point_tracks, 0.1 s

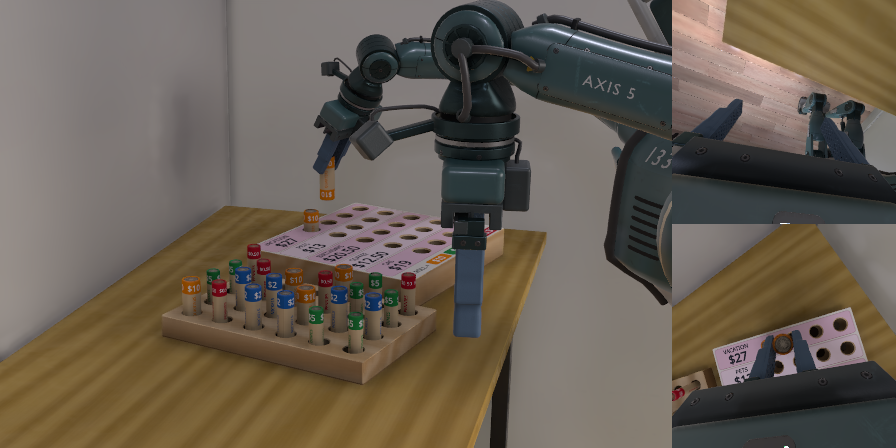R -15 -101 1864, -38 76 53, 61 -23 76, 24. L 110 59 927, 0 96 28, 13 -28 95, 110. Base. Camera 583, 0 -96 -28
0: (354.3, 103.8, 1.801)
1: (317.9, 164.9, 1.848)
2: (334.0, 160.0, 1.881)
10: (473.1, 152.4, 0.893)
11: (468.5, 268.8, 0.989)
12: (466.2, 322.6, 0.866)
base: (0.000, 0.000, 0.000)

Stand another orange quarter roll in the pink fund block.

0: (355.2, 113.9, 1.814)
1: (323.1, 172.5, 1.871)
2: (330.5, 170.2, 1.886)
10: (473.2, 152.5, 0.893)
11: (468.6, 268.9, 0.989)
12: (466.3, 322.8, 0.865)
